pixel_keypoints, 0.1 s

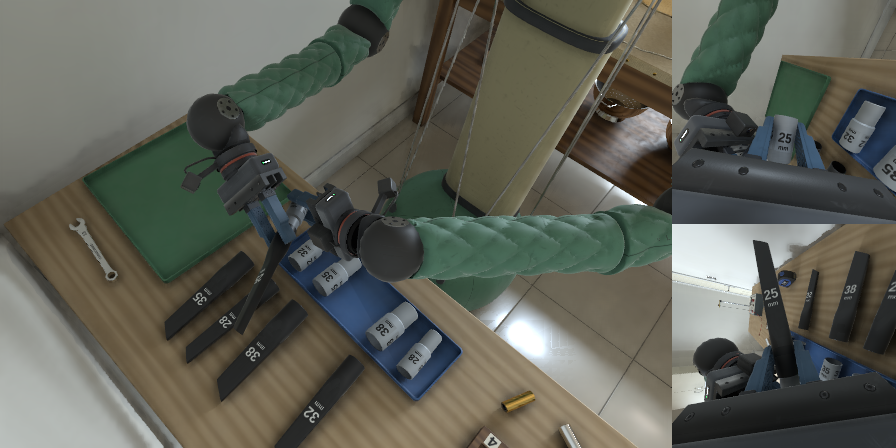R -86 23 760, 49 87 -5, -62 38 68, 28. L -58 -31 814, -64 -32 70, 32 72 62, 29. Camera 837, 4 -55 -83

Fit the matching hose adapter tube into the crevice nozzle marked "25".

R407419501447516514441523489 L509516486465494484456467491
